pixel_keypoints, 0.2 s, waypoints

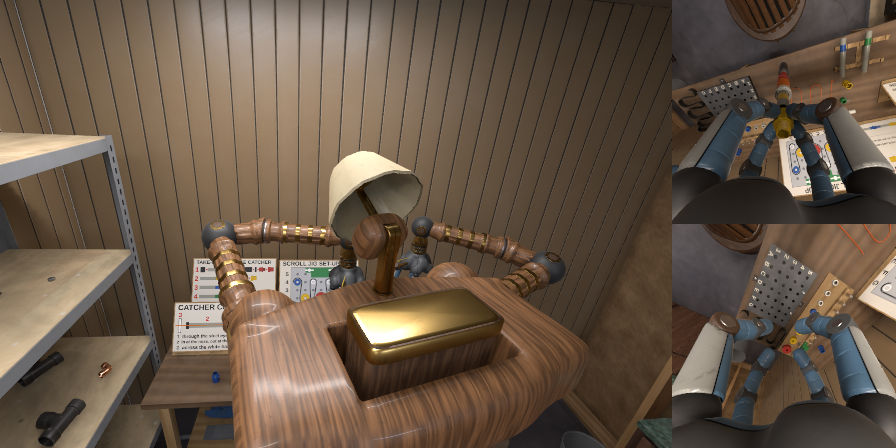R 306 271 1281, -6 92 39, 18 -37 91, 50, tips 0 -35 179, 35 0 179, 0 35 179, -35 0 179. L 31 305 1151, -5 92 39, -82 18 -54, 21, tips 0 18 177, 19 -2 177, -2 -23 178, -21 1 178. Base. Camera 1127, 5 -92 -39

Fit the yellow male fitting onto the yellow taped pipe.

R578559500574606496573589504t500500500i501500500m500501500r500500500 L510583497504626501510623494t500473482i462502472m502540472r538499473 B500500500
